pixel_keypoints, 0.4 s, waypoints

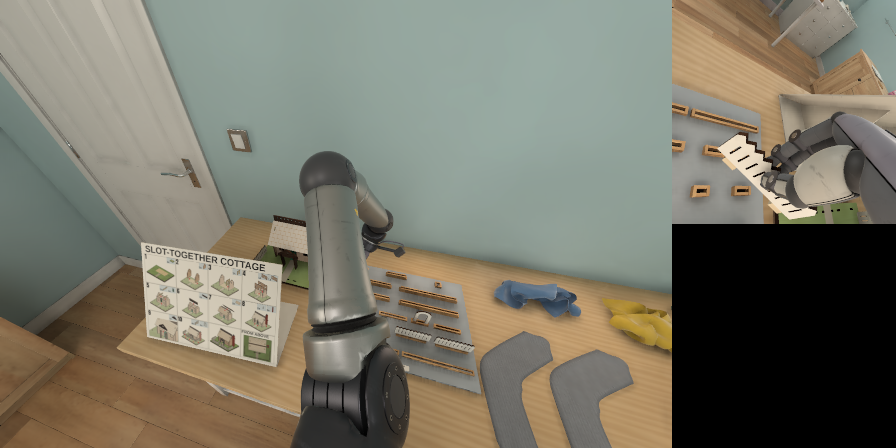R 52 170 672, 0 77 64, -80 39 -46, 0, tips 13 34 104, 20 46 105, 5 46 105, -8 36 47. Base. Head -75 40. Camera 711, 0 -76 -64

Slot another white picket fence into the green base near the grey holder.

R495518594499557579493558590t502513495i499493497m500494497r500500500 E501500
